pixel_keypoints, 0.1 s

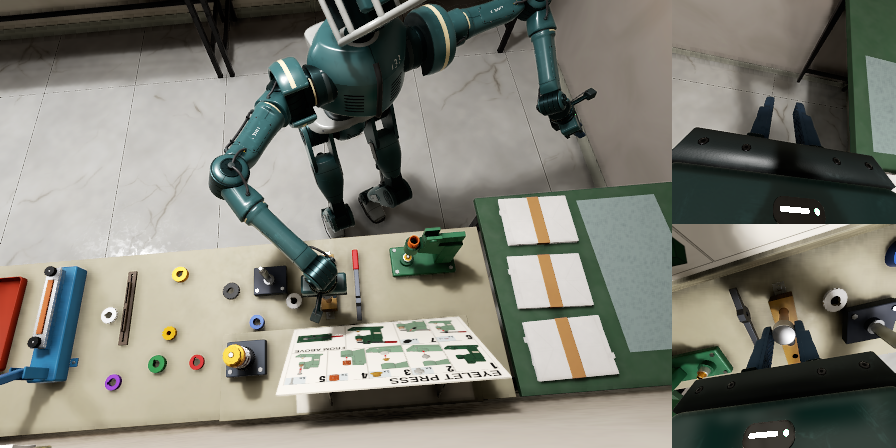R -25 190 1050, 5 39 92, -100 7 2, 30. L 795 -308 1264, 76 23 60, 4 92 -40, 28. Base. Camera 1159, -5 -39 -92

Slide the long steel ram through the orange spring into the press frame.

R487583480497600482482601482 L726337500
